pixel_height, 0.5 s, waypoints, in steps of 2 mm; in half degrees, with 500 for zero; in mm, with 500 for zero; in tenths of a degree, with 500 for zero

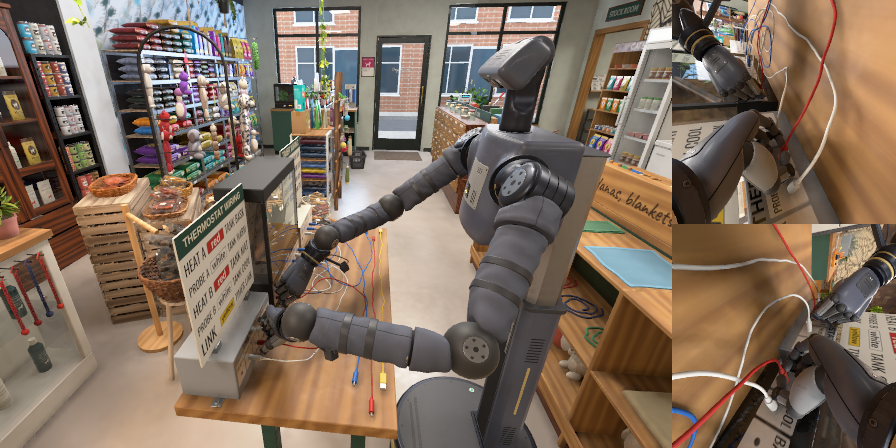R -163 600 802, -69 70 18, -10 15 -98, 1, tips 21 35 106, 19 57 107, 7 44 63, -10 42 57, -22 41 51. L -176 600 623, -66 75 4, -11 -5 -99, 1, tips 18 -35 106, 19 -58 108, 7 -45 63, -11 -42 56, -22 -42 51. Base. Camera 1526, 0 41 91, 100 0 0

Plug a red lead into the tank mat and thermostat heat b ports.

R277297461500501500499t499522487i504481487m500500501r501499501l501499501 L254343463500500503499t502480487i503518488m500501501r501501501l501501500 B500500500
